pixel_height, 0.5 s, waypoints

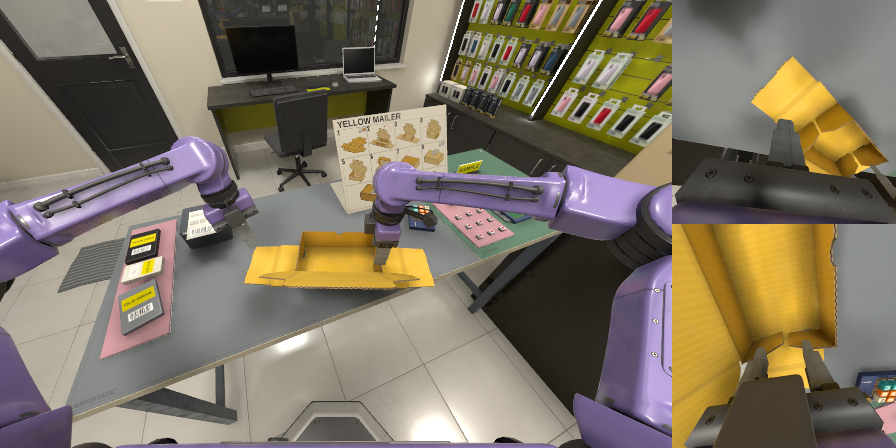R 110 458 351, -1 100 0, 4 0 100, 50. L -206 419 351, 20 98 -9, 83 -12 54, 0. Base. Head 0 46. Camera 534, 0 72 70, 100 0 0

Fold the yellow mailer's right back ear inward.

R378252064499500499501 L240255040516565519500 B500500500
